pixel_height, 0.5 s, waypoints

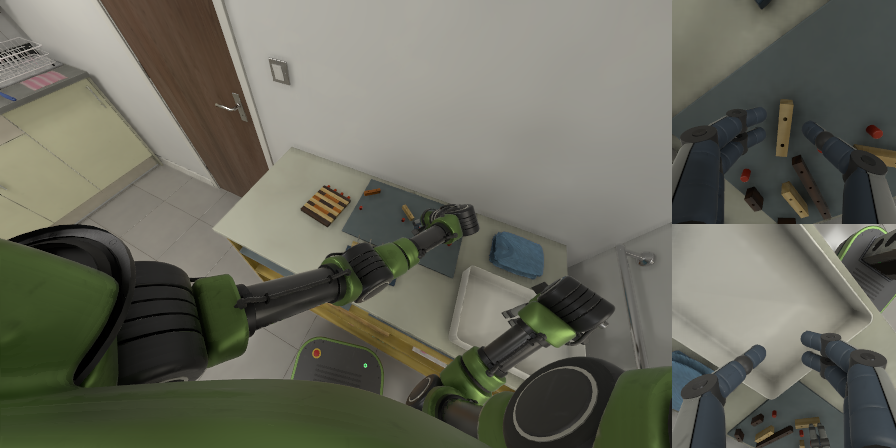R 496 644 127, 0 100 0, -93 0 -36, 35, tips 0 -27 146, 12 25 147, -12 25 147. L 322 745 413, 0 100 0, -43 0 90, 35, tips 0 27 146, 12 -25 146, -12 -25 147. Base. Camera 800, 0 84 54, 100 0 0

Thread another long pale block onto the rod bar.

R518313155500500500500t500500500i500501500m500500500 L419240041500500500490t500494500i500505500m500505500 B500500500
